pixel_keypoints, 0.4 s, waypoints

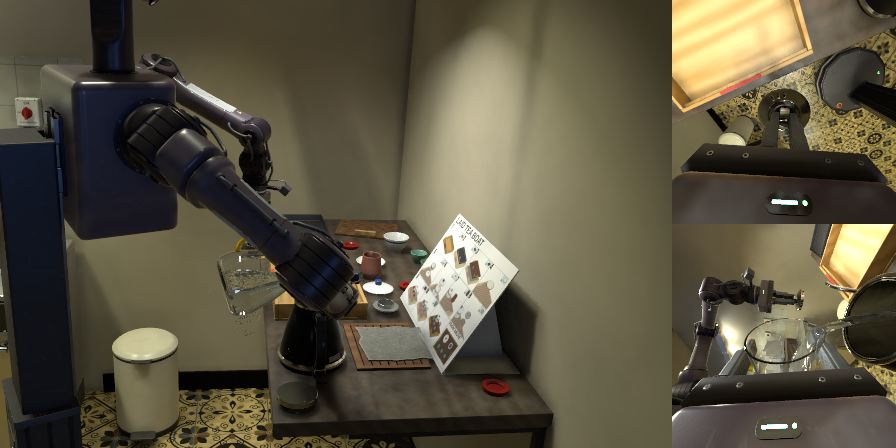R -100 93 1467, -47 -26 84, 14 92 36, 84. L -222 36 1749, -6 95 31, -34 27 -90, 13. Base. Camera 1640, 6 -95 -31

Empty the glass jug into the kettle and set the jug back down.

R480588502455530503457588498 L418455500415520503419517497 B500500500
